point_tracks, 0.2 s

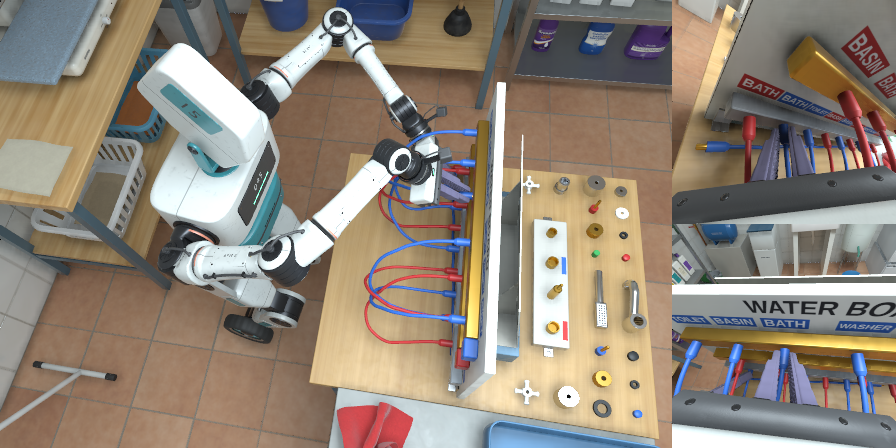R 297 -70 1193, 71 25 65, -13 96 -23, 15. L 340 -115 1452, 60 78 19, -17 36 -92, 16. Base. Camera 2159, -8 -43 -90
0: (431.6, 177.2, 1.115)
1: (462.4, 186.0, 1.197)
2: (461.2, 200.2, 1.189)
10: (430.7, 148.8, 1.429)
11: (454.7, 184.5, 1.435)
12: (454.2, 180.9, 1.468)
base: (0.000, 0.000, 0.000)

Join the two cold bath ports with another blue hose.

0: (439.2, 175.8, 1.116)
1: (470.9, 192.2, 1.191)
2: (470.2, 200.1, 1.184)
10: (437.0, 147.9, 1.430)
11: (462.3, 182.1, 1.438)
12: (461.9, 180.4, 1.457)
